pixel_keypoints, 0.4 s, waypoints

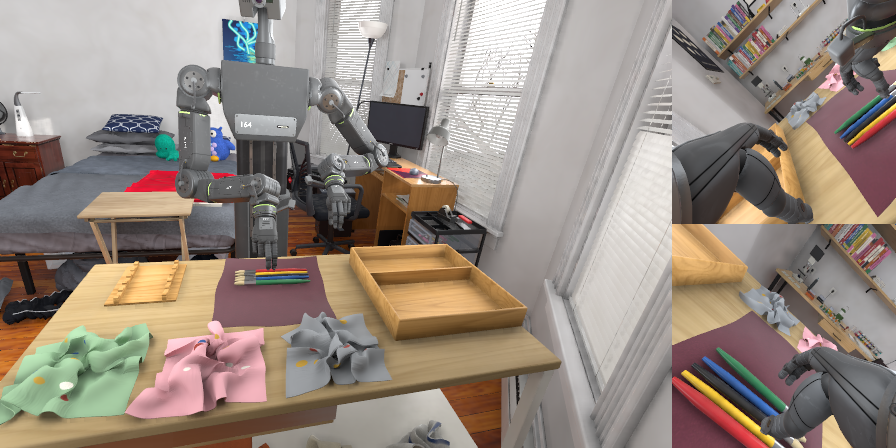R -176 99 903, -7 94 34, 23 34 -91, 49, tips 12 9 105, 20 70 105, 5 70 106, -8 34 55, -17 33 50. L -6 -3 1022, -2 99 10, -26 -10 96, 67, tips 13 1 105, 20 -79 106, 5 -78 105, -8 -34 56, -18 -32 51. Base. Camera 499, 8 -93 -37

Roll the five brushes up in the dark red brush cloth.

R423477551425537534427547522t500494500i500505500m500505500r500500500l500500500 L488446526484504502489503516t500487500i500507500m500507500r500500499l501500499 B500500500
